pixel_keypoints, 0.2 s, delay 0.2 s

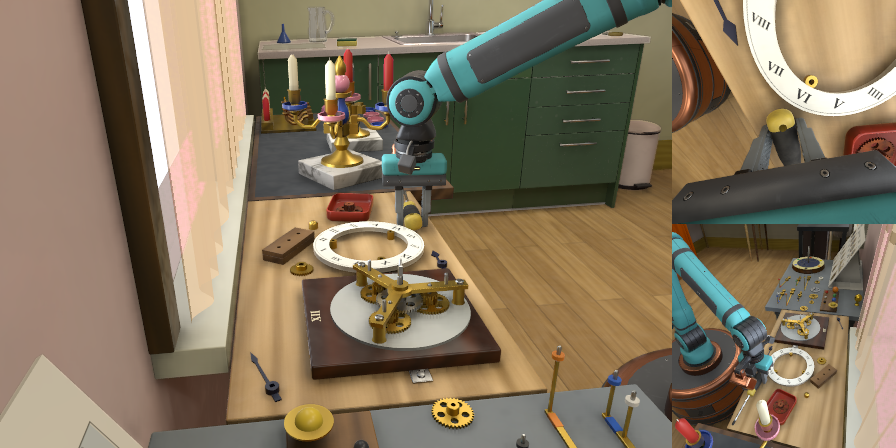R 142 -9 1035, 3 92 39, -100 1 5, 34. Camera 417, -3 -92 -39

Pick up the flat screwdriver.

R576399500588491500562492499
